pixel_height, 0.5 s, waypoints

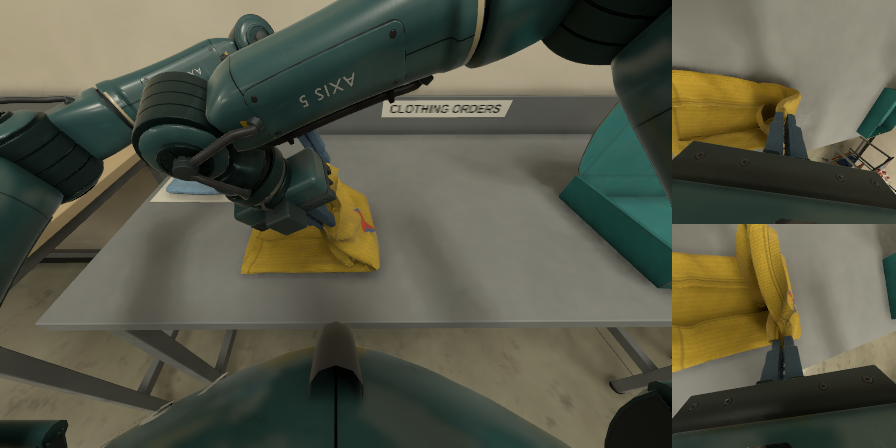R -17 245 253, 46 81 36, 87 -49 0, 4. L -28 243 431, 47 88 -3, 88 -47 0, 4. Base. Head 0 45. Camera 380, 0 71 71, 100 0 0

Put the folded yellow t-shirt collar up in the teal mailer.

R324219135500500500498 L321158138500500500498 B500557500
